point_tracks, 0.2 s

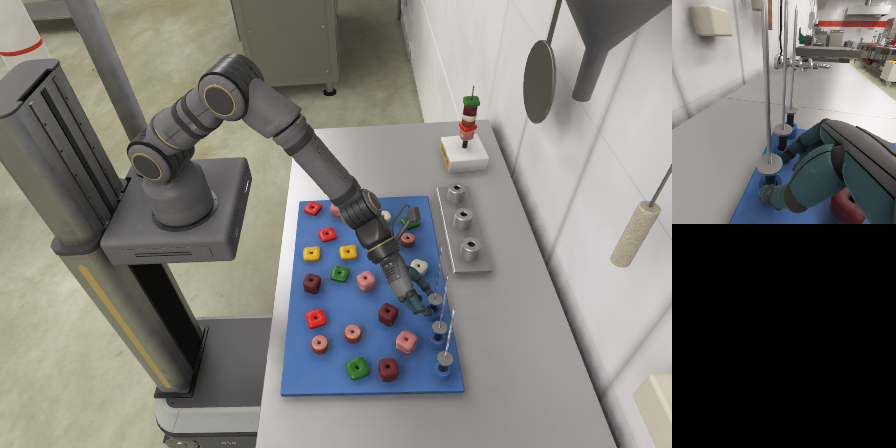R 175 146 873, 72 55 42, -14 71 -69, 17, tips 13 19 105, 13 60 105, 5 37 62. Base. Camera 794, -7 -70 -71
0: (385.1, 268.6, 0.823)
1: (428.7, 293.3, 0.886)
2: (428.5, 309.4, 0.860)
3: (0.013, 0.019, 0.105)
4: (0.013, 0.060, 0.105)
5: (0.005, 0.037, 0.062)
base: (0.000, 0.000, 0.000)

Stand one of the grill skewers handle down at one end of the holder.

0: (388.4, 269.7, 0.823)
1: (432.1, 293.9, 0.885)
2: (432.1, 310.2, 0.860)
3: (0.012, 0.019, 0.104)
4: (0.012, 0.060, 0.105)
